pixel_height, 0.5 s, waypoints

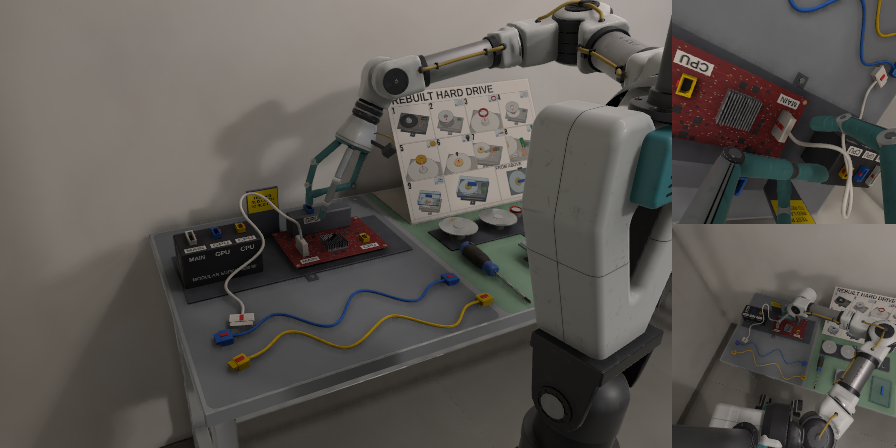R -22 491 999, -40 90 -20, -83 -44 -33, 65, tips 0 40 171, 33 19 200, -33 19 199. Base. Camera 607, 0 47 89, 100 -1 0

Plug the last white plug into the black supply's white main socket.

R328186196469548471501t500501500i500500500m500500500 B500500500
